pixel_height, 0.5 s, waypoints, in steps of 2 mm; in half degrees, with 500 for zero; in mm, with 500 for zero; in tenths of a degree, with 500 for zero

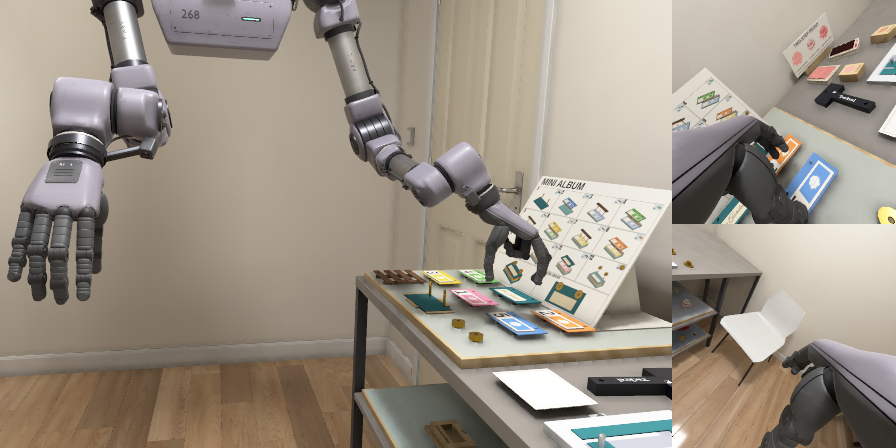R -287 162 602, 0 100 0, 23 0 -97, 96, tips 15 -12 123, 26 105 124, 5 106 125, -16 106 122, -40 102 103. L 333 231 953, 1 100 0, -99 1 11, 68, tips 15 -5 125, 24 -89 126, 5 -88 125, -11 -40 66, -27 -38 60. Base. Camera 1154, 0 15 99, 100 -3 0

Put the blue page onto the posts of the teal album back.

R083275496 L514298437501466499501t500501500i500499500m500500501r500499500l500499500 B500500500
